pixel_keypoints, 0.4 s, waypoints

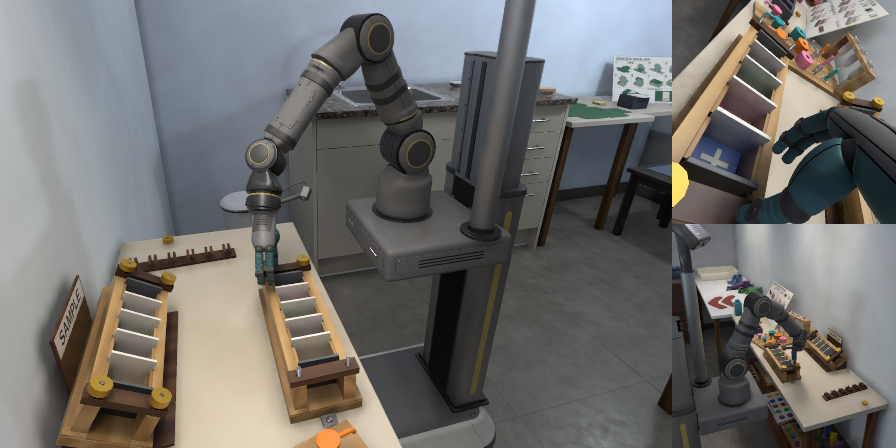R -127 92 830, -1 89 45, -4 45 -89, 52, tips 17 -2 104, 20 63 105, 5 63 105. Base. Camera 540, 1 -90 -44

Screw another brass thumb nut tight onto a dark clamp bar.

R417479521424552508419574531t500522499i500500500m500500500 B500500500
